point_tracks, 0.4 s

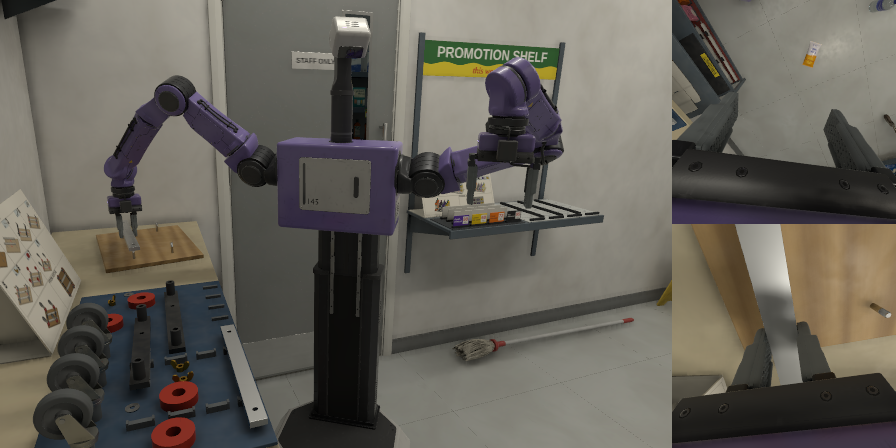R -671 29 1506, -1 96 27, 87 -12 47, 30. L 310 -47 890, -2 96 27, 97 8 -21, 94. Base. Camera 550, 2 -96 -27
0: (122.9, 195.6, 1.474)
1: (118.7, 233.1, 1.495)
2: (135.4, 231.1, 1.518)
10: (505.2, 134.2, 0.857)
11: (529.6, 200.1, 0.878)
12: (466.9, 196.1, 0.901)
base: (0.000, 0.000, 0.000)

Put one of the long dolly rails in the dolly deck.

0: (123.2, 192.9, 1.571)
1: (123.6, 227.5, 1.599)
2: (130.0, 226.8, 1.609)
10: (505.3, 134.3, 0.857)
11: (529.7, 200.1, 0.878)
12: (467.0, 196.2, 0.902)
